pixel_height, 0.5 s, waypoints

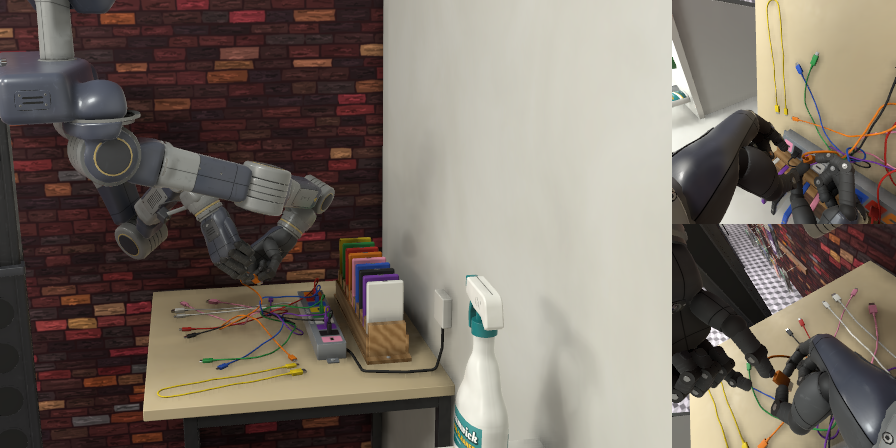R -173 611 1786, -10 64 -76, -82 38 42, 5, tips 18 33 106, 18 60 108, 6 45 62, -10 43 56, -22 42 51. L -184 567 1764, 66 64 40, -2 -52 85, 17, tips 15 -24 124, 16 -69 125, 6 -44 74, -10 -41 66, -21 -39 59. Base. Camera 739, 0 26 97, 100 1 0

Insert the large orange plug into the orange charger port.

R255283127500500500495t500506497i501492496m500499501r500499500l501499501 L251267168492500498499t500500500i500500500m500500500r500500500l500500500 B500500500
